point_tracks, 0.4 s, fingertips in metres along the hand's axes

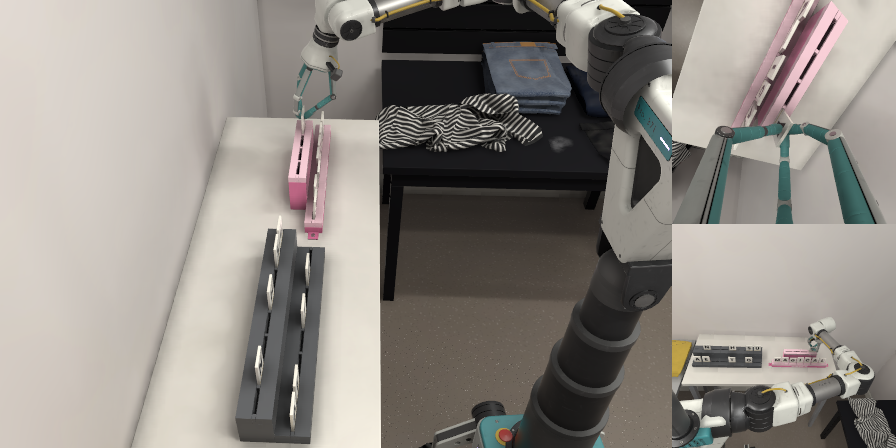R -82 -267 1574, -28 69 67, -96 -24 -16, 0, tips 0 -9 197, 4 3 199, -3 3 199. Base. Camera 1031, 0 -72 -69
0: (314.1, 71.2, 1.494)
1: (305.1, 114.0, 1.576)
2: (297.1, 111.8, 1.572)
3 thumb: (0.000, -0.009, 0.197)
4 index: (0.004, 0.003, 0.199)
5 middle: (-0.003, 0.003, 0.199)
base: (0.000, 0.000, 0.000)

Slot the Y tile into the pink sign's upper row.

0: (314.1, 71.6, 1.494)
1: (304.9, 114.3, 1.576)
2: (297.0, 112.1, 1.573)
3 thumb: (0.000, -0.011, 0.197)
4 index: (0.007, 0.004, 0.197)
5 middle: (-0.006, 0.004, 0.197)
